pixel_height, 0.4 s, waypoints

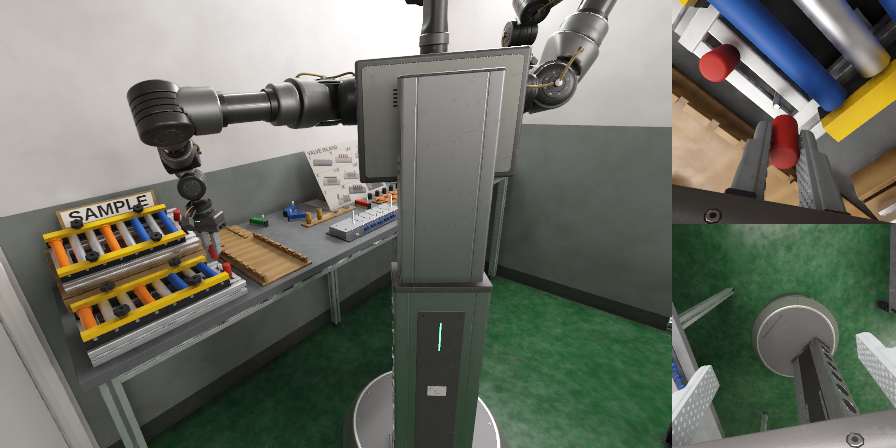R 534 102 1096, 0 100 0, 72 0 -69, 110. L -396 420 899, 3 99 10, -96 0 28, 20. Base. Camera 525, -3 38 93, 100 7 0

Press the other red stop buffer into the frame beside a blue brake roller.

R509109424 L215255087500500500480 B500500500
